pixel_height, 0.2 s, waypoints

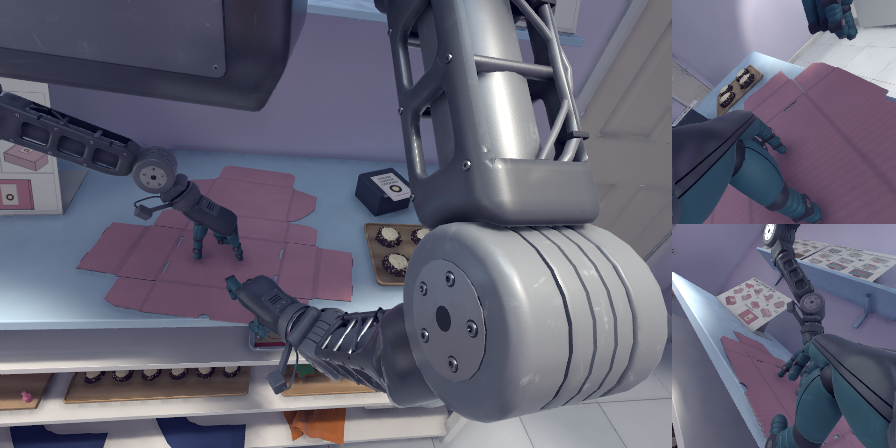R -96 568 408, -39 84 37, -62 -54 57, 29, tips 16 17 107, 16 78 108, 6 43 74, -10 40 66. L -179 602 585, 1 100 6, -100 1 5, 50, tips 28 -3 126, 19 -92 127, 6 -44 74, -10 -40 66. Base. Camera 624, 8 64 76, 99 -13 0

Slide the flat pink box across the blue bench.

R241311055500500500501t500499500i500500500m500500500r500500500 L219250023500500499510t492509498i497490498m500500501r500500500 B500500500
